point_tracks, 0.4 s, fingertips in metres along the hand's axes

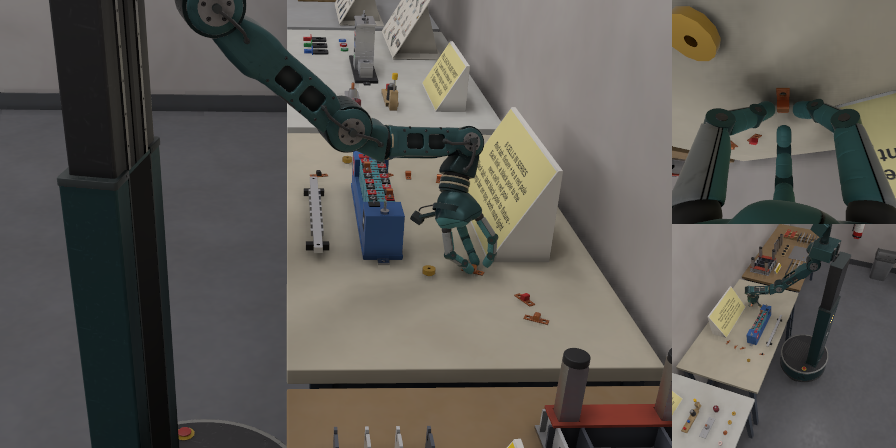R 285 77 1753, 37 90 23, 79 -43 43, 25, tips 0 -21 153, 18 10 152, -18 10 152. Base. Camera 856, 3 -90 -44
0: (455.4, 207.7, 1.725)
1: (467.3, 266.0, 1.743)
2: (483.1, 256.1, 1.762)
3 thumb: (0.000, -0.021, 0.153)
4 index: (0.018, 0.010, 0.152)
5 middle: (-0.018, 0.010, 0.152)
base: (0.000, 0.000, 0.000)

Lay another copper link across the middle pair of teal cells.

0: (455.1, 210.1, 1.727)
1: (469.2, 266.9, 1.748)
2: (480.6, 259.7, 1.762)
3 thumb: (0.000, -0.014, 0.153)
4 index: (0.014, 0.008, 0.152)
5 middle: (-0.012, 0.007, 0.152)
